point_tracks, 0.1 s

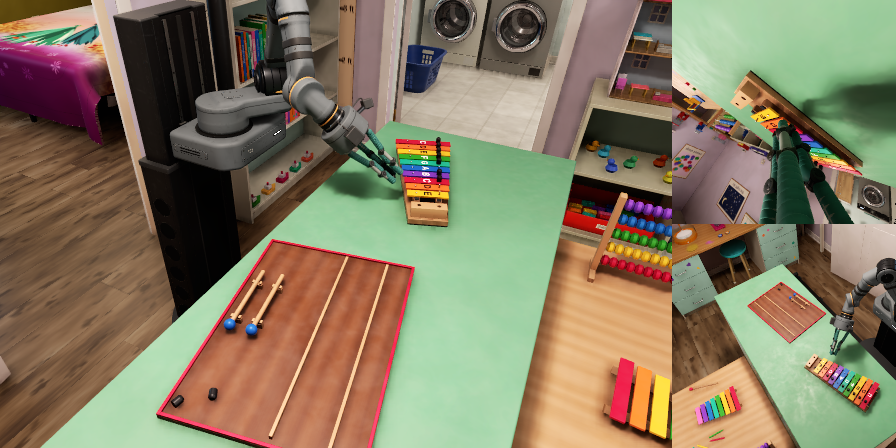R 141 -124 1186, 72 56 41, -69 50 53, 16. Base. Camera 665, 2 -81 -58
0: (358.2, 142.2, 1.137)
1: (397.7, 168.6, 1.177)
2: (386.8, 176.6, 1.196)
base: (0.000, 0.000, 0.000)

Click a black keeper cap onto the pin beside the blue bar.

0: (368.6, 140.8, 1.166)
1: (410.6, 161.2, 1.199)
2: (403.2, 168.9, 1.215)
